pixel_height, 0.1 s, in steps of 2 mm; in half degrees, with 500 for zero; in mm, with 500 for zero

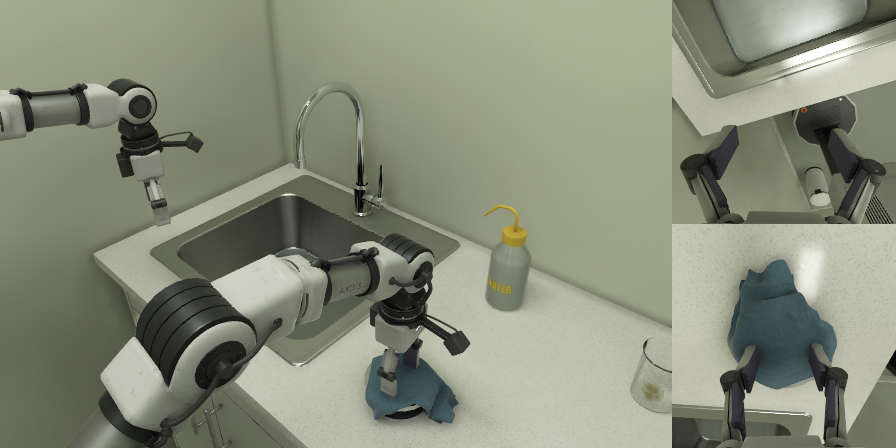R 71 671 593, 0 100 -1, -59 -1 -81, 57. L -364 524 882, 0 100 0, 42 0 -91, 96. Camera 1632, -3 54 84, 100 5 0

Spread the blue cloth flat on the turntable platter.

R389369479499500501499 L158210554
